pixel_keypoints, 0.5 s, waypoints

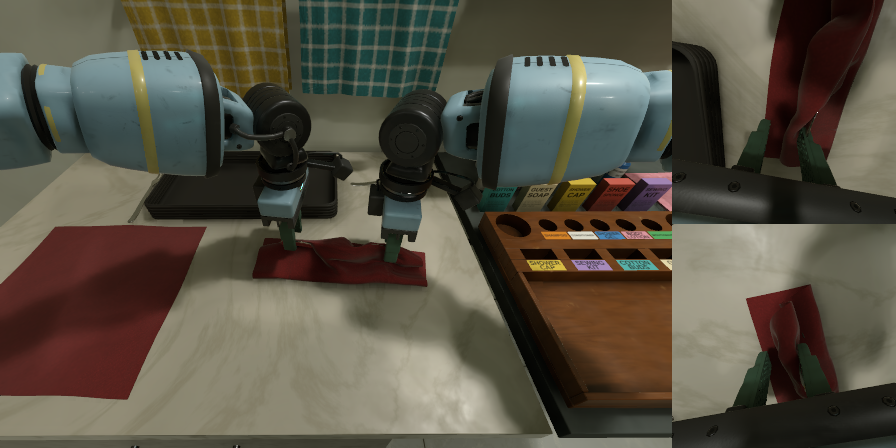R 92 36 482, 0 71 70, -15 69 -70, 32. L -75 19 502, 0 71 70, -13 70 -70, 32. Base. Head 0 45. Camera 1208, 0 -71 -71

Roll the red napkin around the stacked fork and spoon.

R564450493554520489553550499 L448430497452533494461498501 B500500500
